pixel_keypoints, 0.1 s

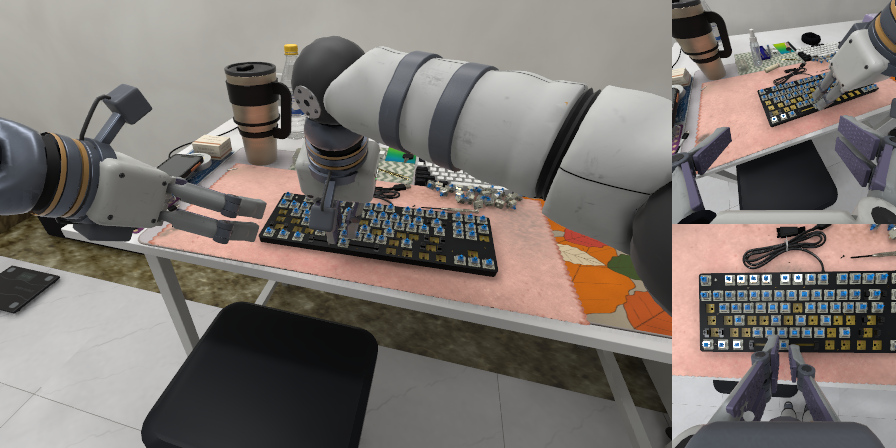R 10 3 490, 6 53 85, 97 16 -16, 12. L -139 -25 410, 47 7 88, 82 33 -47, 120. Camera 1101, 0 -81 -58

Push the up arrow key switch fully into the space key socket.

R523400387492468434545485428 L277441498425496499346442499
